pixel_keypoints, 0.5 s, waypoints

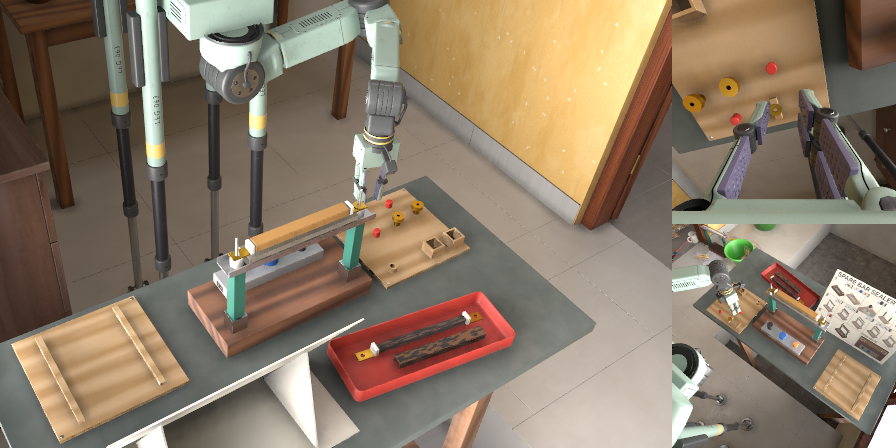R 73 -67 1675, -9 74 67, -94 16 -30, 30. Base. Camera 1166, 10 -74 -67

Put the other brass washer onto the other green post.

R537406541539463541522473536 B500500500
